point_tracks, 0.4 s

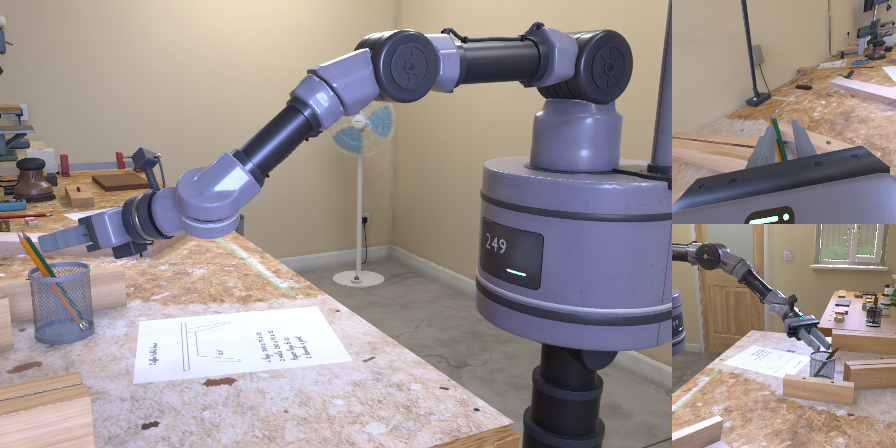R -401 23 943, -91 19 38, 34 -21 92, 28. Camera 368, 0 -98 -22
0: (122.4, 222.6, 0.898)
1: (45.0, 242.6, 0.921)
2: (69.2, 234.9, 0.965)

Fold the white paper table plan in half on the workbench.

0: (128.4, 212.7, 0.883)
1: (54.8, 238.5, 0.914)
2: (80.4, 231.2, 0.957)
